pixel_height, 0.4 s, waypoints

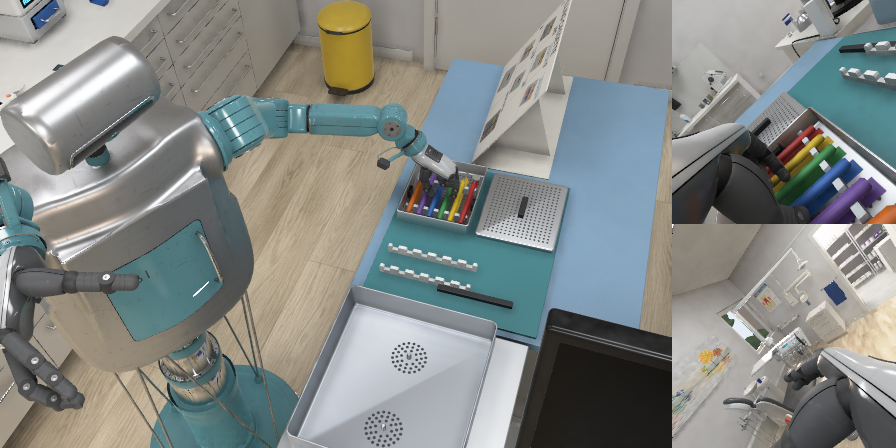R -271 527 344, 95 10 -30, -31 11 -94, 96, tips 15 -12 123, 21 106 124, 4 106 125. L 145 1196 1127, 8 100 -3, -93 9 36, 19, tips 15 -23 124, 15 -70 125, 6 -44 75. Base. Camera 1233, -7 75 66, 100 9 0

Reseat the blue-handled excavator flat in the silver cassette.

R097334706 L441190048500500500499t500500500i500500500m500500500 B500500500
